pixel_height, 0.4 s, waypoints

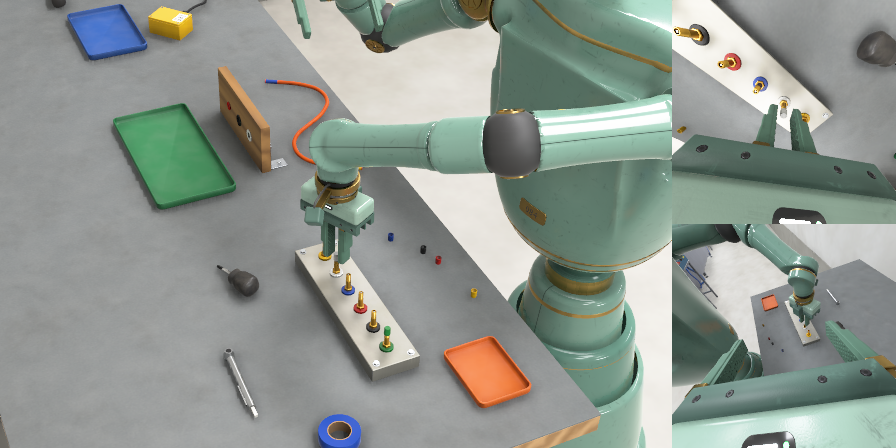R 23 895 1619, 22 48 -85, -97 -2 -26, 110. L 17 1165 1371, 0 100 0, -79 0 61, 19. Camera 1238, 1 63 78, 100 -1 0

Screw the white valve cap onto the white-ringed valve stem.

R342025343 L335250073500396500500
